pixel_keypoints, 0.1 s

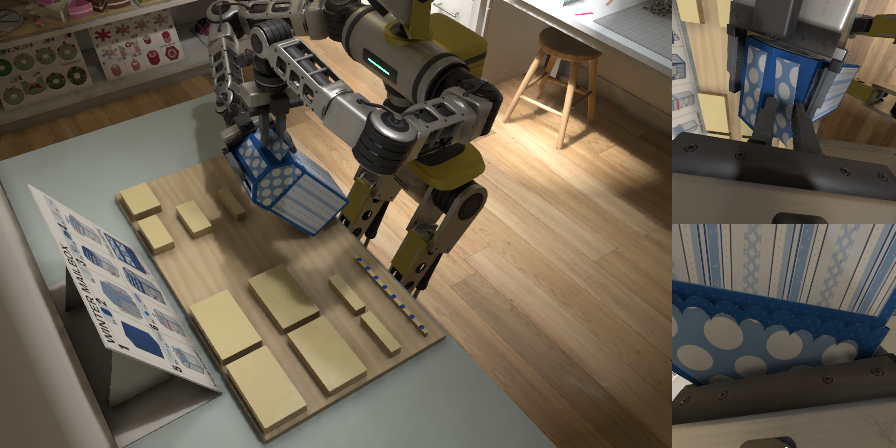R -140 -128 1267, 43 64 -64, 87 -48 10, 105. L -125 -171 1248, -6 74 67, 88 -27 38, 20. Base. Camera 1018, 2 -72 -70

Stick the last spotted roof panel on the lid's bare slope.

R410356500410420502449388499 L439287502444365500427372497 B500500500
